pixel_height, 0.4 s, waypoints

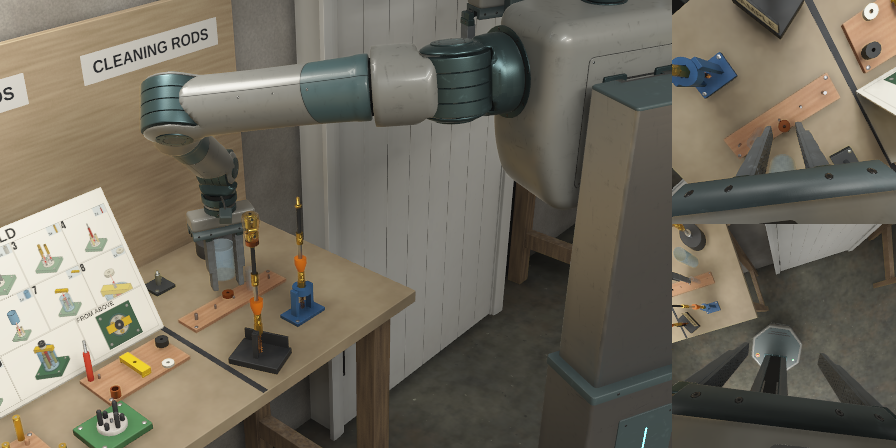R 298 575 1614, 0 100 0, 92 0 40, 128. L -241 988 1547, 0 100 0, -92 0 -39, 42. Base. Camera 1032, -1 48 87, 100 2 0

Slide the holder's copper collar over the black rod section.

R498073456 L227289022500500500494 B500500500
